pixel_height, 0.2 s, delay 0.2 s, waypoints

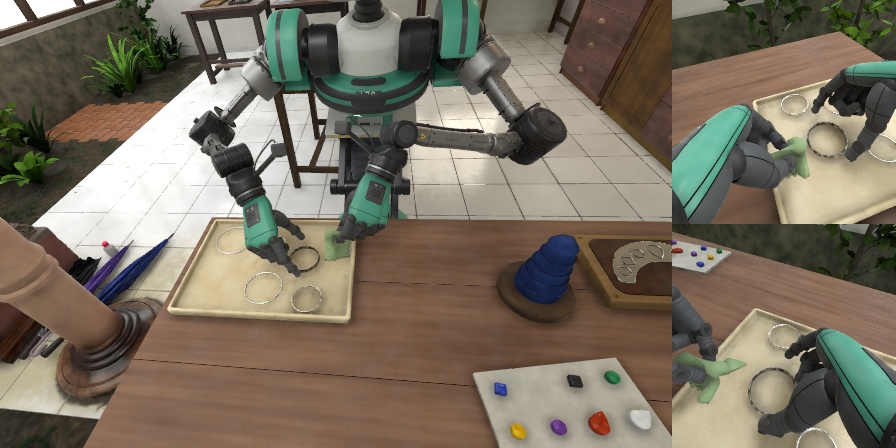R -122 478 408, 49 87 0, -1 1 -100, 56, tips 15 -2 125, 15 95 125, 6 44 74, -10 40 66, -22 39 60. L -31 457 433, -50 86 5, 10 0 99, 0, tips 17 -43 123, 16 -59 124, 7 -45 62, -10 -43 56, -22 -42 51. Base. Camera 515, -6 70 71, 100 9 0

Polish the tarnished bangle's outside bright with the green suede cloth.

R296254022500500500499t500500500i500500500m500500500r500500501l500500500 L340233058500499499500t500494498i501507498m500500501r500501500l500500500 B500500500
